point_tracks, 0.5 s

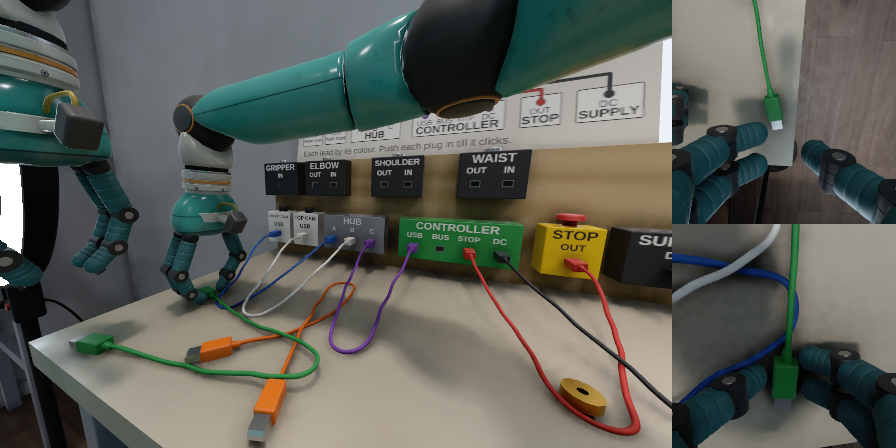R -196 97 346, -10 97 20, -53 12 -84, 21, tips 0 -20 145, 12 18 146, -12 19 147. L -253 34 205, -9 97 23, -41 17 -89, 21, tips 0 20 145, 12 -19 146, -12 -18 147. Base. Head 0 9. Camera 169, 0 -99 -16
0: (207.3, 209.4, 0.321)
1: (221.1, 281.5, 0.363)
2: (194.3, 291.0, 0.329)
3: (0.000, -0.020, 0.145)
4: (0.012, 0.018, 0.146)
5: (-0.012, 0.019, 0.147)
10: (29.8, 119.9, 0.178)
11: (21.5, 268.5, 0.187)
12: (90.3, 253.8, 0.224)
13: (0.000, 0.020, 0.145)
14: (0.012, -0.019, 0.146)
15: (-0.012, -0.018, 0.147)
base: (0.000, 0.000, 0.000)
head: (0.001, 0.161)

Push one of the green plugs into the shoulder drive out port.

0: (207.4, 210.8, 0.321)
1: (215.0, 285.1, 0.354)
2: (201.9, 289.8, 0.337)
3: (0.000, -0.011, 0.145)
4: (0.012, 0.011, 0.147)
5: (-0.012, 0.010, 0.147)
10: (29.9, 119.9, 0.178)
11: (21.3, 268.4, 0.187)
12: (90.6, 253.7, 0.224)
15: (-0.012, -0.019, 0.147)
